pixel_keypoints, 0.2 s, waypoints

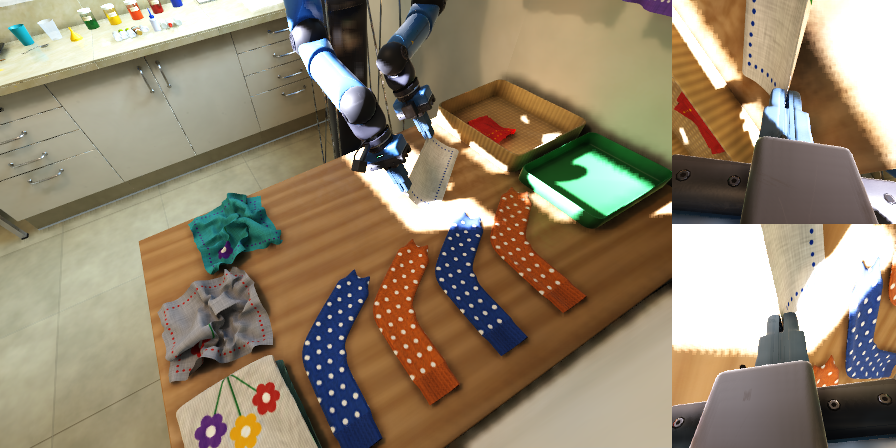R 167 -97 770, 54 68 49, 73 -9 -68, 2. L 261 -258 893, 55 68 49, -73 9 68, 2. Base. Camera 601, -8 -63 -77

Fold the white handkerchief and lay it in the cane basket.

R532390540556446524561444530 L561316531581369518585367524 B500500500
